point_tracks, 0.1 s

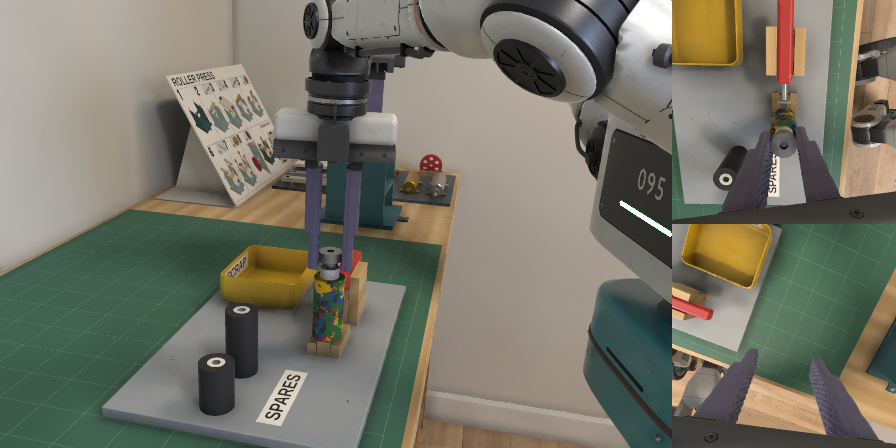R 52 -121 974, -4 95 31, -1 -31 95, 60. L -6 39 720, -4 95 31, 100 6 -5, 26. Camera 393, 4 -95 -31
0: (373.0, 66.3, 0.936)
1: (369.9, 150.7, 0.936)
2: (366.7, 140.6, 1.011)
10: (333.9, 154.1, 0.682)
11: (349.4, 257.8, 0.718)
12: (309.4, 255.3, 0.721)

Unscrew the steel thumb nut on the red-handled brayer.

0: (372.9, 66.3, 0.936)
1: (369.8, 150.7, 0.936)
2: (366.6, 140.6, 1.011)
10: (334.0, 154.1, 0.682)
11: (354.6, 257.3, 0.721)
12: (304.1, 255.8, 0.718)
